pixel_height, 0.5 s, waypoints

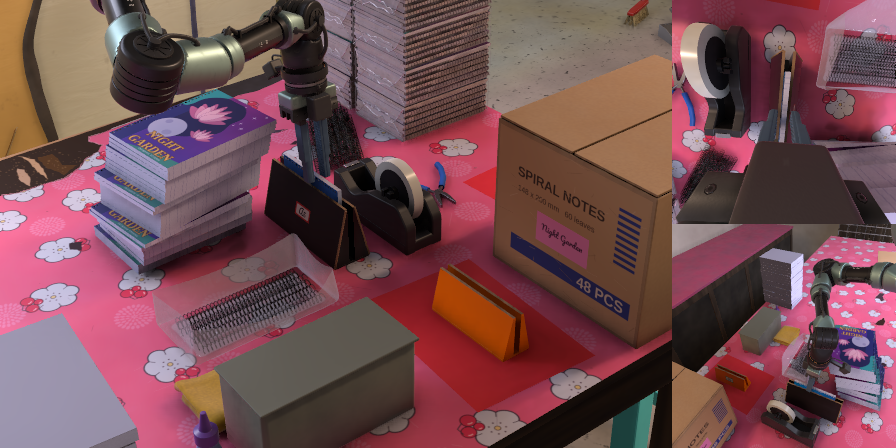R -65 814 1419, 6 99 -9, -82 -1 -57, 18. Camera 940, -2 54 84, 100 4 0

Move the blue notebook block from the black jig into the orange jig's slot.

R316175117500500500482
